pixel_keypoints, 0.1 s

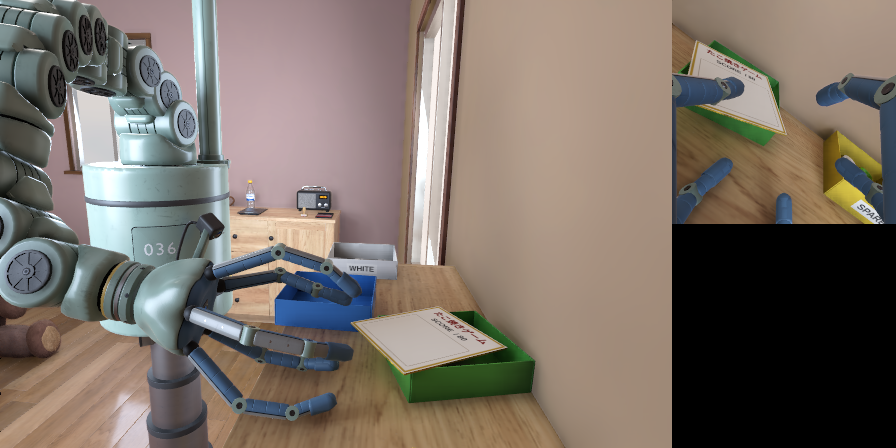R 1 117 394, 97 23 1, -11 47 -88, 103, tips 0 -64 192, 52 -17 192, 32 44 192, -32 44 192, -52 -17 192. Camera 260, 2 -98 -20

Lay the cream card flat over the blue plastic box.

R398642519516636489504752539t500510500i489504500m493490500r507490500l511504500
